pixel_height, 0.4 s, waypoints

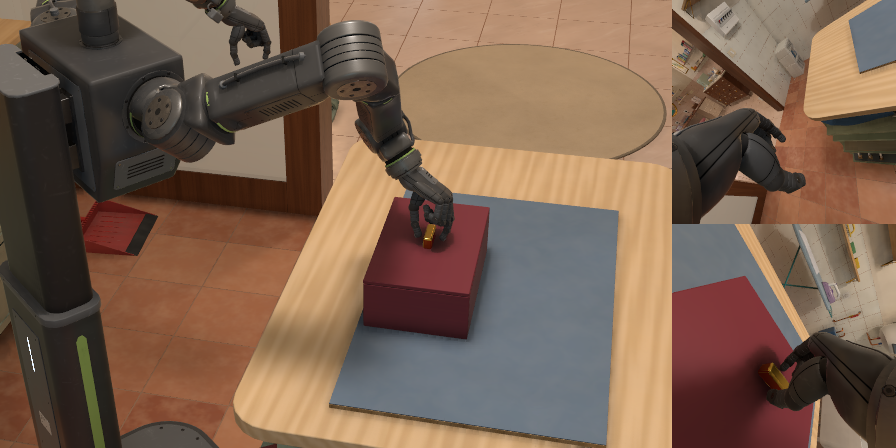R 145 1056 1600, -7 95 -30, 97 0 -23, 18, tips 12 18 105, 12 61 106, 6 36 62, -8 34 55, -18 33 48. L -189 952 2102, 0 100 0, -91 0 -41, 32, tips 13 -8 104, 12 -70 106, 5 -37 62, -9 -34 55, -18 -33 50. Base. Camera 1180, -1 54 84, 100 2 0

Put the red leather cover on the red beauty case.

R439202187t500500500i500500500m500500500r500500500l501500502 L250056229500500500499t500501500i500500500m500500500r500500499l500500500 B500500500
